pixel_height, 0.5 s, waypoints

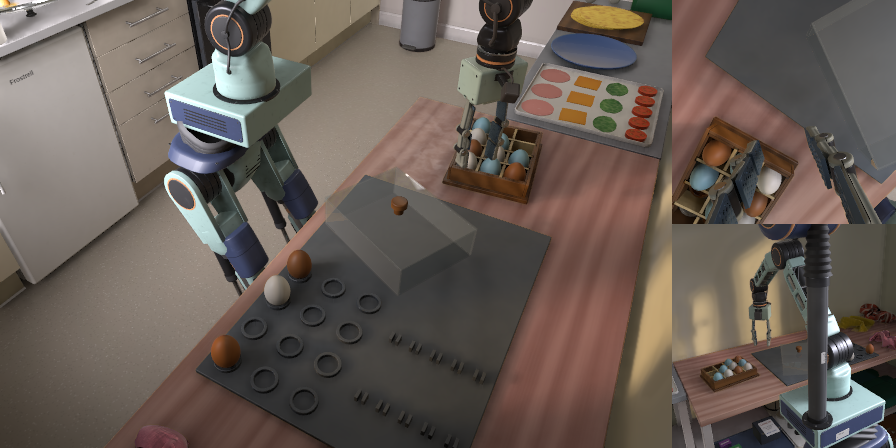R 269 577 840, 2 100 0, -93 2 -37, 52. Base. Camera 720, 0 67 74, 100 0 0

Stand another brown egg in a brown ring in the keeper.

R404195138500500501500
